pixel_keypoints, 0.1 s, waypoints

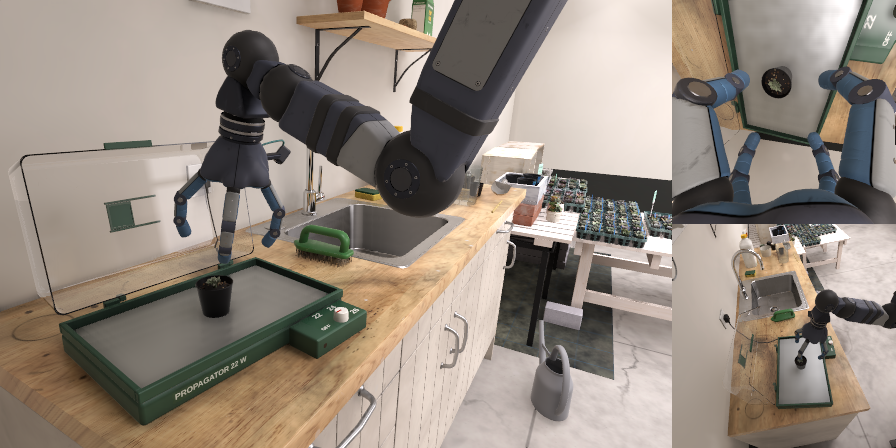R -164 14 652, -22 89 41, 16 44 -88, 104, tips 0 -60 147, 60 0 147, 0 60 147, -60 0 147. Base. Camera 388, 3 -96 -29

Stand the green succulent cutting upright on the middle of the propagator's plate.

R433384438412463457408534452t500500500i500500500m500500500r500500500 B501500500
